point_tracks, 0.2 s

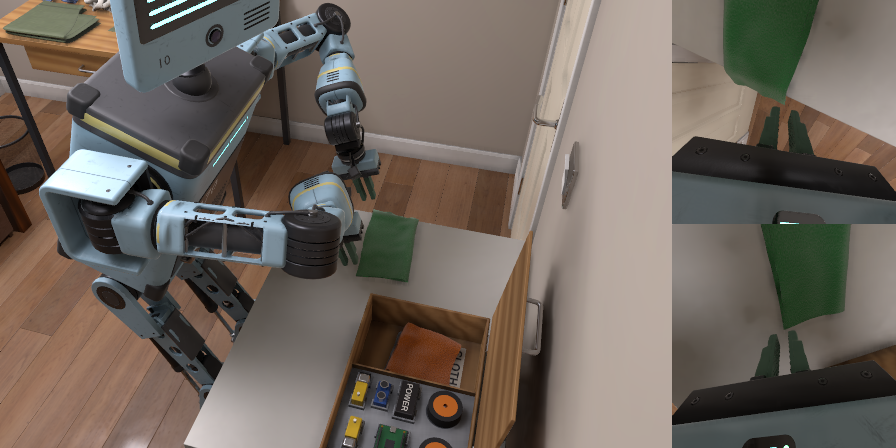R 31 80 1433, 32 72 62, 93 -13 -33, 14. L 82 -76 1602, 33 73 61, -93 13 34, 14. Base. Camera 1096, -2 -73 -69
0: (331.7, 220.3, 1.359)
1: (341.7, 258.7, 1.438)
2: (355.5, 257.0, 1.427)
10: (352.6, 156.7, 1.529)
11: (360.8, 194.5, 1.607)
12: (373.2, 192.5, 1.596)
base: (0.000, 0.000, 0.000)

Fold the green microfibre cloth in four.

0: (331.3, 220.5, 1.357)
1: (338.0, 259.3, 1.439)
2: (358.4, 257.0, 1.422)
10: (353.4, 155.8, 1.531)
11: (358.2, 194.7, 1.610)
12: (376.6, 191.6, 1.594)
